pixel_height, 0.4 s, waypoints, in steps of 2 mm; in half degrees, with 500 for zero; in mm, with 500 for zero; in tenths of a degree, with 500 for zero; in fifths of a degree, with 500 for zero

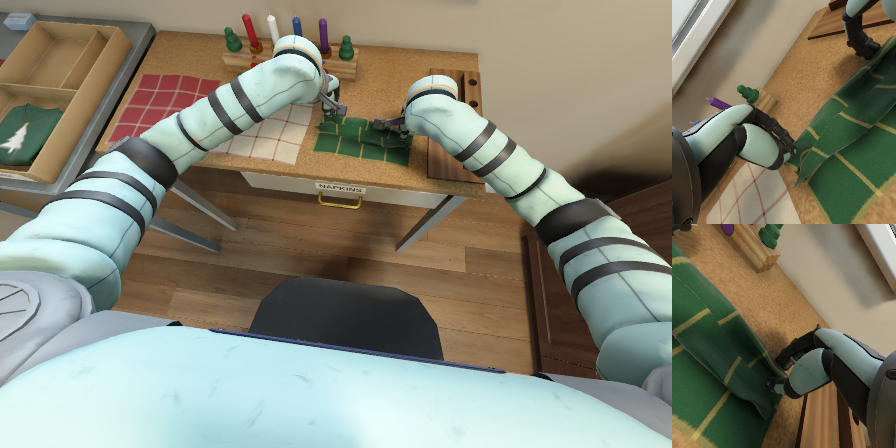R 151 485 397, 0 100 0, 19 0 98, 21, tips 13 22 104, 18 56 105, 4 56 105. L -26 453 431, 0 100 1, -35 0 -94, 0, tips 14 -34 102, 17 -45 103, 4 -36 104. Base. Head 7 59. Camera 1259, -3 95 31, 100 3 0

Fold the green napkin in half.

R402131387500500500490t500505501i500495500m500496500 L330111403499500500500t501481491i500511495m501506497 B499501500
